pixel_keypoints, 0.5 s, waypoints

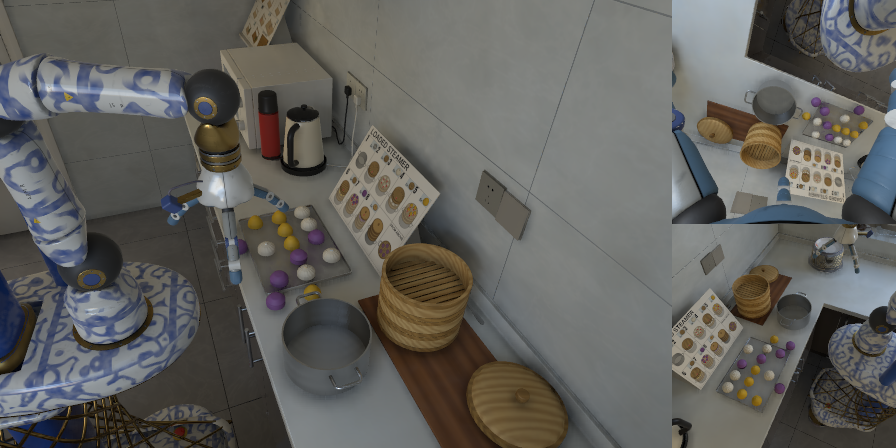R -174 25 796, -3 78 62, -23 -61 76, 142, tips 0 -110 127, 95 55 129, -95 55 129. Base. Camera 968, 3 -78 -62

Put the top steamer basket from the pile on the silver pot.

R388431500t500500500i501501499m499501499 B588471564
